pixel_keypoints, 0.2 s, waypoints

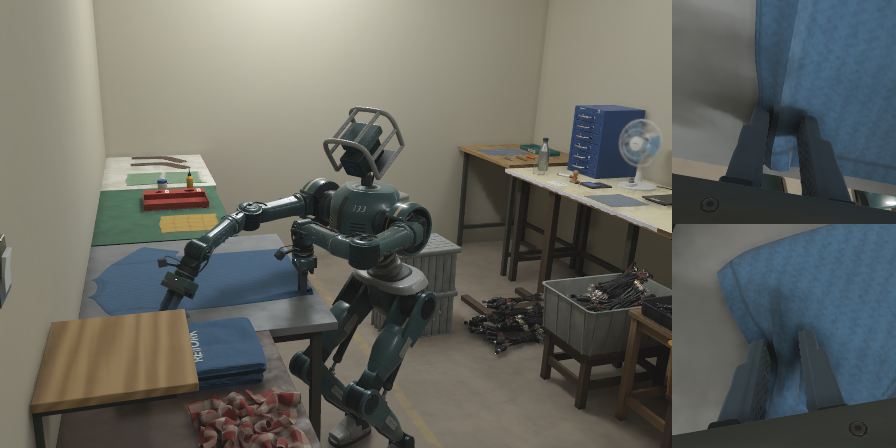R -507 267 1898, -42 89 -20, -74 -20 64, 23. L -111 216 2108, -3 96 28, -29 -28 92, 22. Base. Camera 1639, 2 -96 -29

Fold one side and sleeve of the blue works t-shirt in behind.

R347581502331637504325632501 L466546502464594500466600504 B500500500
